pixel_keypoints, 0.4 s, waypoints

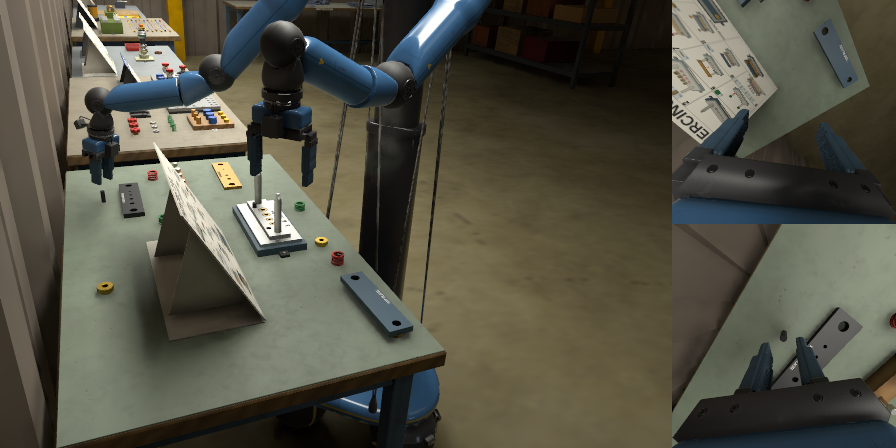R -667 -134 1570, -18 86 48, 35 -40 85, 34. L -99 -93 998, -5 89 44, 93 21 -32, 94. Base. Camera 691, 5 -89 -44

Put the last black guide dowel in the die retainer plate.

R266391512262453514273444509 L445325500 B500500500
